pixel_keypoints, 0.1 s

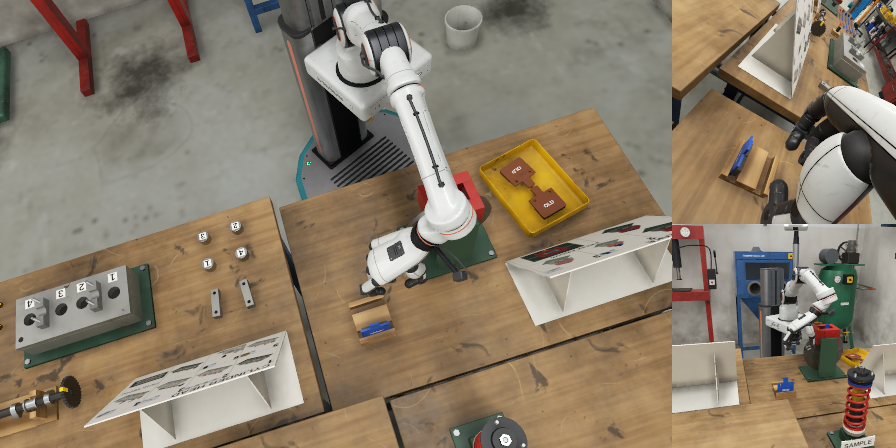R 143 156 1271, 15 48 86, -97 26 2, 27, tips 23 33 154, 23 100 156, 9 62 105, -14 57 94, -31 55 84. Camera 1440, -14 -44 -89

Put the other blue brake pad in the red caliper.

R542596525553618524538625524t500500500i500500499m500500500r500500499l500500500
